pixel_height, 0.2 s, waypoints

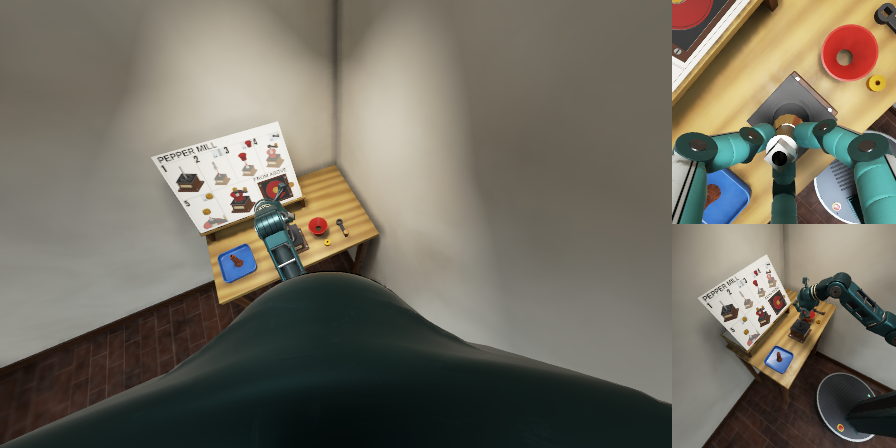R -192 678 401, 5 94 34, 62 24 -75, 15, tips 0 -16 152, 15 8 152, -12 7 152. Base. Camera 874, 0 87 50, 100 0 0

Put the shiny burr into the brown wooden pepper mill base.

R281221193500500500486t501512495i482487488m514497493 B500500500
